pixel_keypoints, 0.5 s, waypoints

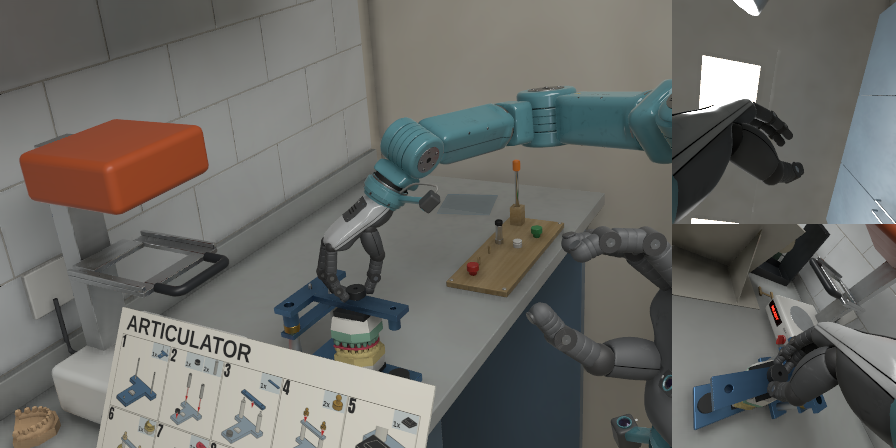R 29 94 1160, 12 92 38, -98 16 -8, 22, tips 14 29 124, 24 66 125, 6 65 125. L 155 40 529, -90 -40 -17, -43 88 23, 36, tips 15 -21 124, 24 -72 126, 6 -72 125. Base. Camera 1600, -11 -92 -38

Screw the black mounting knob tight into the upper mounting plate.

R511482499527596493511593507t501507498i499496499m500498499 L866686500706645501750530499t500500500m500499499 B500500500
